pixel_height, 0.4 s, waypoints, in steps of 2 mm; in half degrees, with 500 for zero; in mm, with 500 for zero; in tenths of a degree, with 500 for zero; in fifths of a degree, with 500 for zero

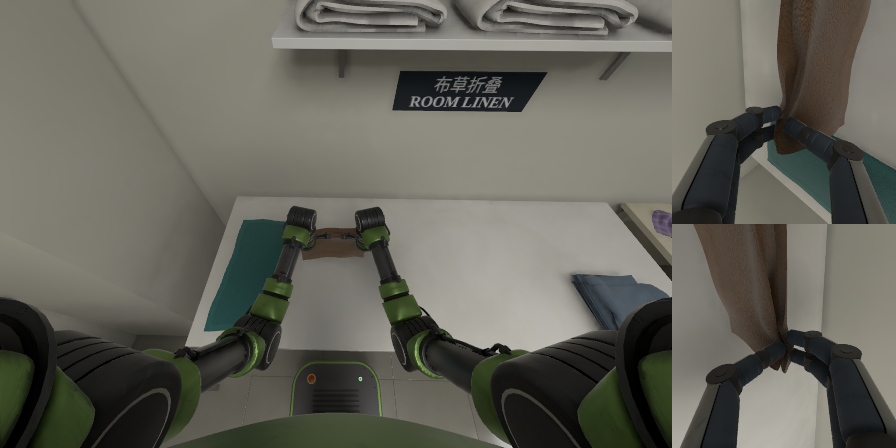R 102 799 504, 1 78 63, 1 -63 78, 0, tips 0 -7 141, 12 11 145, -12 10 145. L -103 799 506, 0 78 62, -1 62 -78, 1, tips 0 8 140, 12 -11 145, -12 -10 144. Base. Head 0 55. Camera 1802, 0 82 57, 100 0 0

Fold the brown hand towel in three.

R360250485503500500499t500520488i500480490m500481490 L309249486503500500499t500482489i500519491m500517491 B500500500 E499500
